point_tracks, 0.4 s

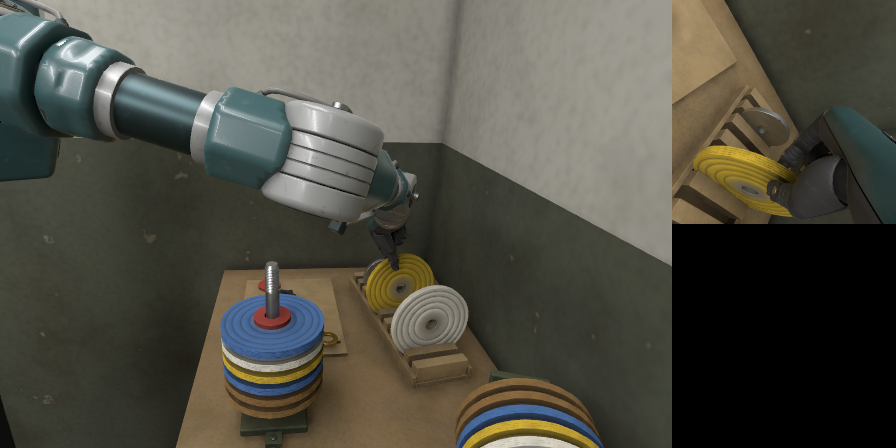R 115 78 881, 34 84 43, -26 -36 90, 0, tips 15 36 124, 16 56 125, 7 43 70, -10 40 62, -21 39 56. Base. Camera 527, 4 -93 -36
0: (373.7, 211.1, 0.829)
1: (393.0, 263.1, 0.872)
2: (389.3, 258.8, 0.890)
3: (0.015, 0.036, 0.124)
4: (0.016, 0.056, 0.125)
5: (0.007, 0.043, 0.070)
6: (-0.010, 0.040, 0.062)
7: (-0.021, 0.039, 0.056)
base: (0.000, 0.000, 0.000)

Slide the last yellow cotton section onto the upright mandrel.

0: (374.1, 199.0, 0.820)
1: (393.6, 252.1, 0.863)
2: (389.8, 248.0, 0.881)
3: (0.018, 0.061, 0.114)
4: (0.021, 0.032, 0.114)
5: (0.007, 0.043, 0.066)
6: (-0.010, 0.040, 0.058)
7: (-0.021, 0.039, 0.054)
